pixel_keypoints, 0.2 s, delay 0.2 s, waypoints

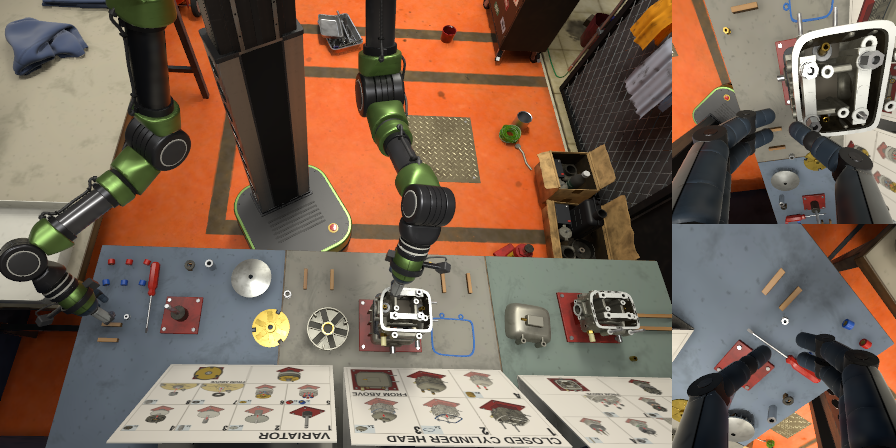R -559 203 924, -4 41 91, -74 -62 24, 25, tips 0 -22 145, 12 20 147, -12 20 147. L 136 120 862, -4 41 91, -27 87 -40, 14, tips 0 14 144, 12 -17 146, -12 -18 146. Base. Camera 1080, 4 -41 -91

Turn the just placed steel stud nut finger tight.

R240606500276635499263613501t500500501i500500500m500500500 L576557496562595495566569498t500507501i500500500m500500500 B500500500
